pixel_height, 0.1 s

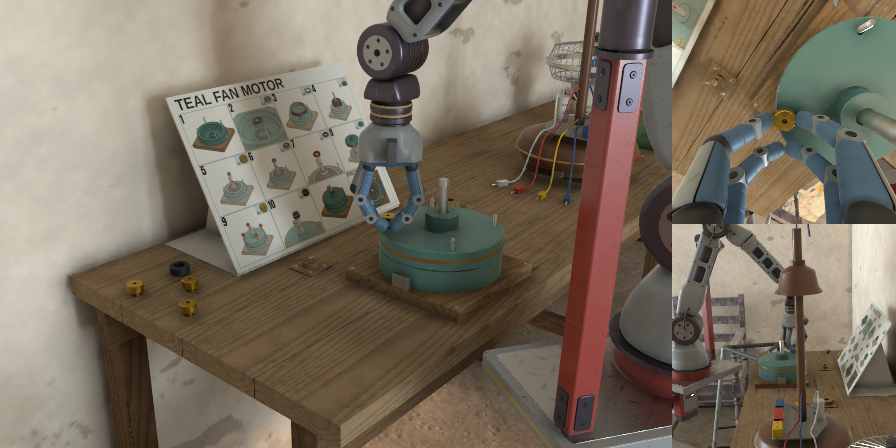R 75 421 1057, -1 100 1, 100 1 -1, 23, tips 18 -19 147, 18 21 147, -18 8 143, -18 -7 143. Base. Camera 530, 0 38 93, 100 0 0

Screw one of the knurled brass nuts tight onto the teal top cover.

R393216111500441500508t500495500i500503500m500509503r500490503 B500500500
